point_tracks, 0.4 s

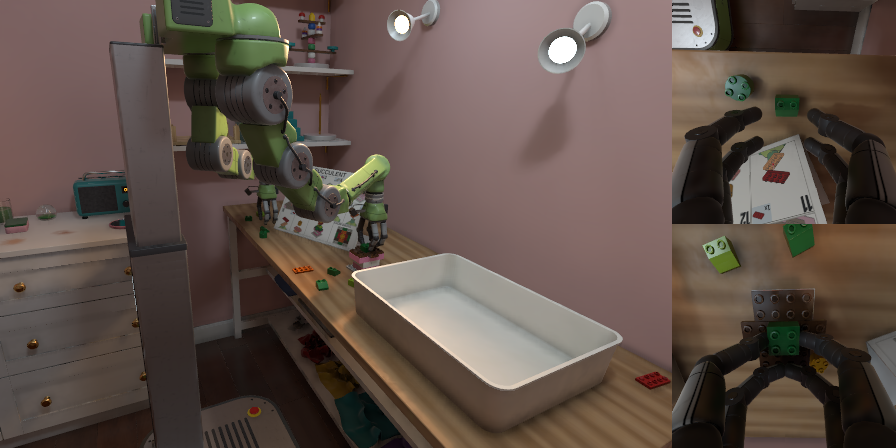R 118 69 1346, -3 95 30, -49 -27 83, 25, tips 19 -20 146, 18 20 146, -18 6 141, -18 -5 141. L -286 -21 1693, -3 95 31, -46 -29 84, 47, tips 18 32 147, 18 -31 146, -18 -31 146, -18 31 147. Base. Camera 562, 3 -95 -31
0: (372.6, 209.0, 1.310)
1: (374.5, 246.1, 1.328)
2: (366.9, 241.9, 1.365)
3: (0.019, -0.020, 0.146)
4: (0.018, 0.020, 0.146)
5: (-0.018, 0.006, 0.141)
6: (-0.018, -0.005, 0.141)
10: (265.7, 189.8, 1.656)
11: (263.9, 215.7, 1.721)
12: (269.0, 220.1, 1.665)
13: (0.018, 0.032, 0.147)
14: (0.018, -0.031, 0.146)
15: (-0.018, -0.031, 0.146)
16: (-0.018, 0.031, 0.147)
base: (0.000, 0.000, 0.000)

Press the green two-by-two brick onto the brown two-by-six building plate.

0: (372.7, 209.3, 1.310)
1: (373.3, 245.6, 1.333)
2: (368.3, 242.8, 1.358)
3: (0.018, 0.008, 0.133)
4: (0.018, -0.019, 0.125)
5: (-0.018, -0.015, 0.129)
6: (-0.018, 0.016, 0.129)
10: (266.2, 189.8, 1.658)
11: (264.3, 215.8, 1.723)
12: (269.5, 220.2, 1.666)
